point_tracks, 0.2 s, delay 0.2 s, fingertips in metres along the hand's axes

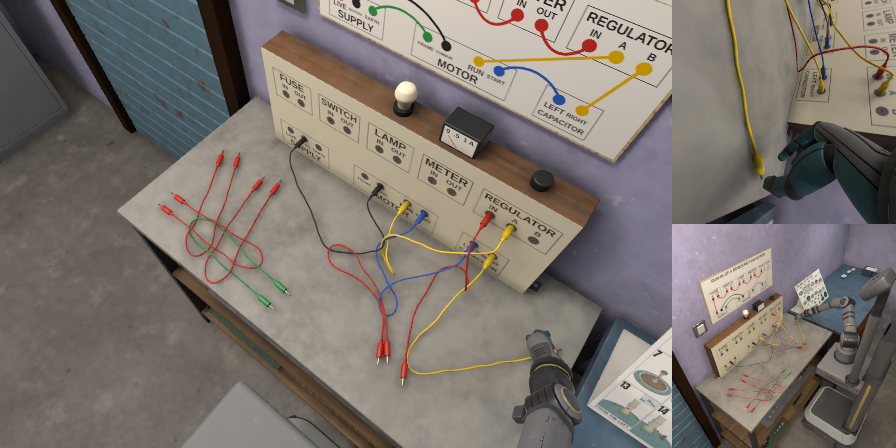R 420 247 896, 65 24 72, -24 -83 50, 15, tips 13 20 105, 13 59 105, 5 37 62. Base. Camera 1739, 0 -51 -86
0: (528.5, 346.6, 0.810)
1: (554.1, 358.4, 0.888)
2: (545.7, 341.1, 0.905)
3 thumb: (0.013, 0.020, 0.105)
4 index: (0.013, 0.059, 0.105)
5 middle: (0.005, 0.037, 0.062)
base: (0.000, 0.000, 0.000)

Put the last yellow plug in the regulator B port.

0: (526.0, 349.1, 0.832)
1: (551.1, 360.5, 0.910)
2: (542.9, 343.4, 0.927)
